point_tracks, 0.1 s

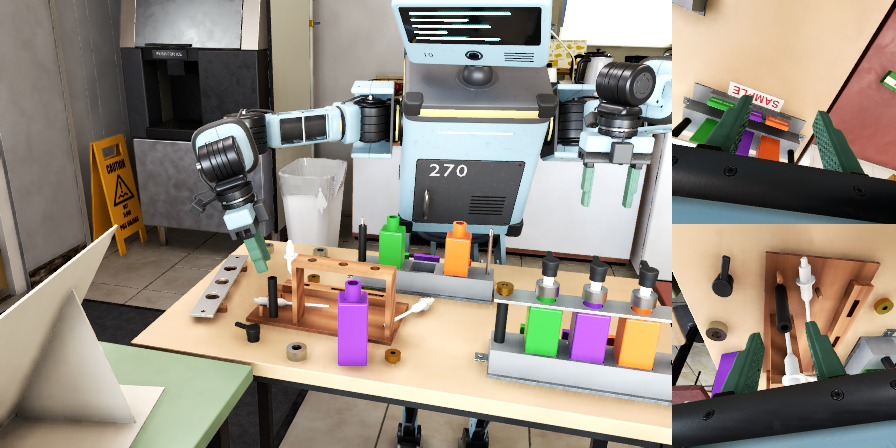R -140 69 1125, 31 89 33, -1 -34 94, 42. L 493 -44 1076, 0 94 34, 99 4 -11, 62. Base. Camera 576, 0 -94 -34
0: (238.6, 202.5, 1.085)
1: (259.8, 266.1, 1.096)
2: (263.1, 253.0, 1.154)
10: (616.1, 133.6, 1.036)
11: (629.0, 199.7, 1.072)
12: (582.3, 198.2, 1.081)
base: (0.000, 0.000, 0.000)

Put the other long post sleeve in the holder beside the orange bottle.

0: (243.7, 215.4, 1.094)
1: (264.6, 278.3, 1.104)
2: (267.7, 264.7, 1.162)
10: (616.0, 133.7, 1.036)
11: (628.9, 199.7, 1.072)
12: (582.2, 198.2, 1.081)
